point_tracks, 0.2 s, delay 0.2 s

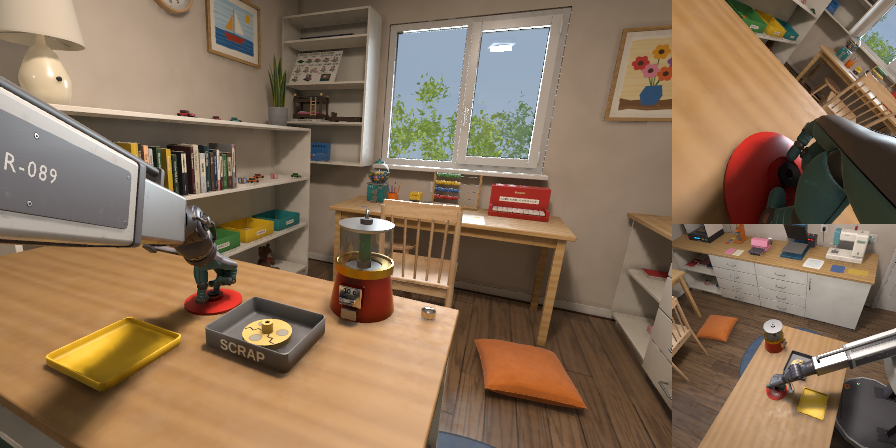R -288 171 800, -4 97 24, 17 -23 96, 15, tips 17 22 105, 18 73 104, 7 33 74, -8 29 67, -17 31 60. Base. Camera 380, 4 -97 -24
0: (208.7, 247.3, 0.771)
1: (207.3, 299.7, 0.784)
2: (215.2, 293.0, 0.817)
3: (0.017, 0.022, 0.105)
4: (0.018, 0.073, 0.104)
5: (0.007, 0.033, 0.074)
6: (-0.008, 0.029, 0.067)
7: (-0.017, 0.031, 0.060)
base: (0.000, 0.000, 0.000)

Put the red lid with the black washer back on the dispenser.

0: (209.1, 236.2, 0.766)
1: (209.3, 287.8, 0.785)
2: (213.9, 284.2, 0.805)
3: (0.017, 0.036, 0.100)
4: (0.019, 0.060, 0.100)
5: (0.007, 0.033, 0.071)
6: (-0.008, 0.029, 0.063)
7: (-0.017, 0.031, 0.057)
